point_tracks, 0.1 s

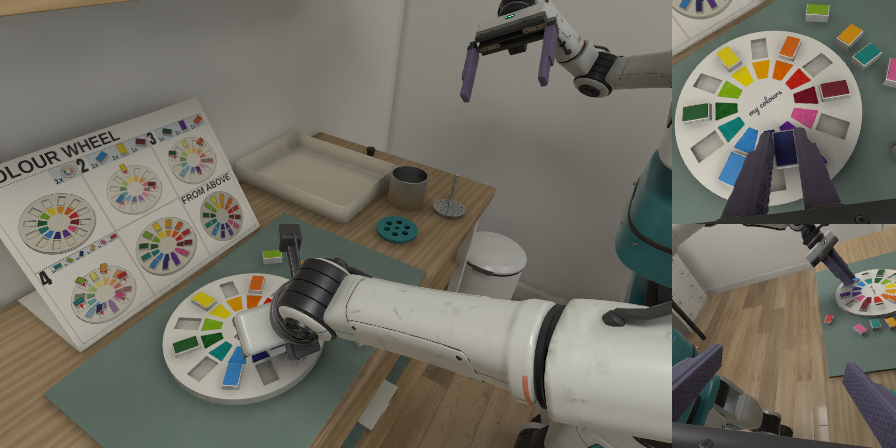R 305 -254 781, -29 89 -36, -76 2 65, 128. L -92 160 625, -30 35 89, 89 -23 39, 23. Base. Camera 576, 4 -81 -58
0: (510.3, 37.1, 0.824)
1: (545.0, 74.9, 0.733)
2: (462.7, 93.4, 0.829)
10: (288.5, 319.9, 0.518)
11: (285.7, 327.2, 0.633)
12: (258.2, 336.9, 0.616)
base: (0.000, 0.000, 0.000)

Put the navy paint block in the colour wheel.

0: (510.2, 37.0, 0.824)
1: (544.9, 74.9, 0.733)
2: (462.7, 93.4, 0.829)
10: (281.7, 341.2, 0.504)
11: (271.5, 347.7, 0.614)
12: (258.3, 352.8, 0.606)
